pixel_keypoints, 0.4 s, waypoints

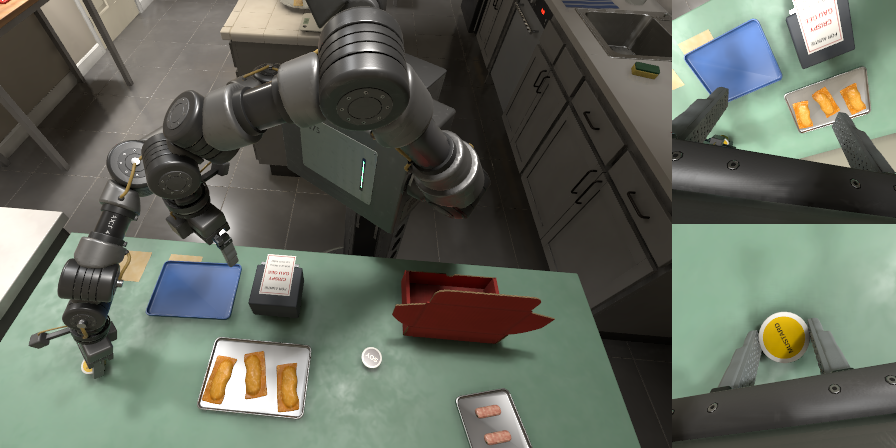R -568 325 799, -35 77 54, -68 -60 42, 49. L -243 37 668, -1 58 81, 77 52 -36, 110. Base. Camera 866, 2 -58 -81

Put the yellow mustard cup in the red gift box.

R253657486261718490251687486 L360474493403558496358506493 B500500501
